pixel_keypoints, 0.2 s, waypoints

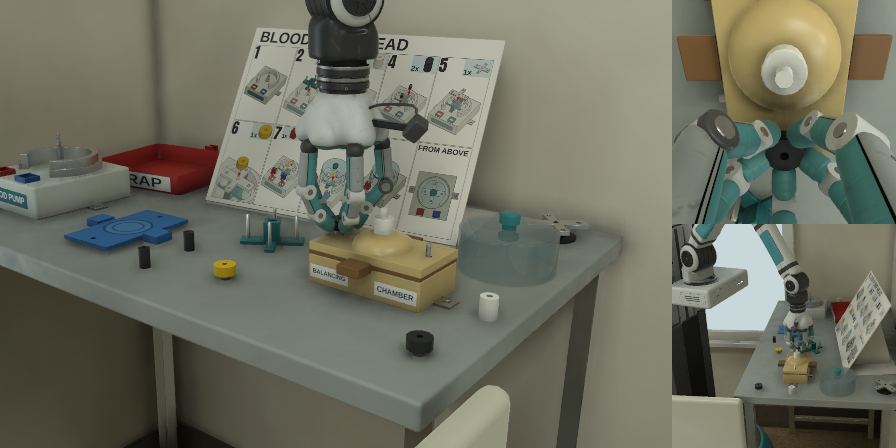R 6 -9 898, -1 95 31, -100 -1 1, 20, tips 0 -18 146, 16 -6 146, 10 15 147, -11 15 146, -16 -6 146. Base. Camera 337, 2 -95 -30

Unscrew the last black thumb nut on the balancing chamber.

R505337500515486503493487497t500504498i494502496m496494497r503494497l506502496
